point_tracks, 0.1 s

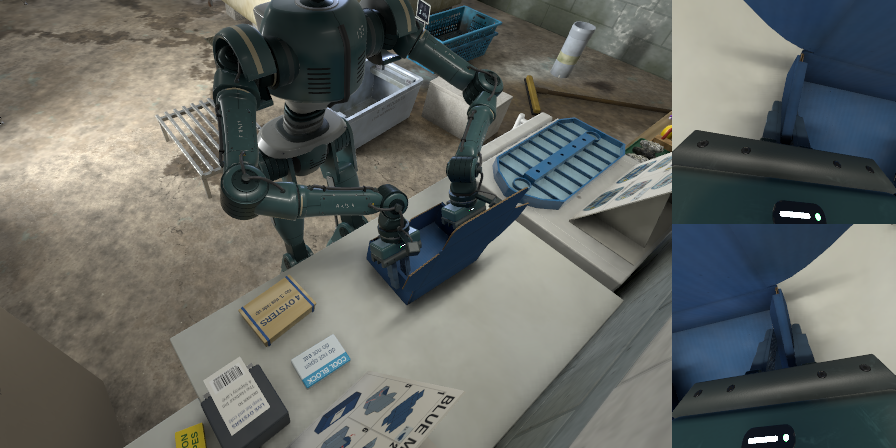R 153 132 886, 19 87 46, -83 39 -39, 23. L 343 46 991, 20 85 49, -83 41 -37, 9. Base. Camera 802, 4 -64 -77
0: (393.7, 235.7, 0.830)
1: (406.3, 274.7, 0.894)
2: (392.5, 282.8, 0.877)
10: (462.7, 200.8, 0.932)
11: (460.1, 242.7, 0.986)
12: (467.8, 238.0, 0.997)
base: (0.000, 0.000, 0.000)

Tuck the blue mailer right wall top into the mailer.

0: (393.1, 237.1, 0.831)
1: (402.1, 277.7, 0.892)
2: (391.5, 283.5, 0.878)
10: (460.3, 202.8, 0.941)
11: (460.2, 243.8, 0.994)
12: (465.5, 240.6, 1.001)
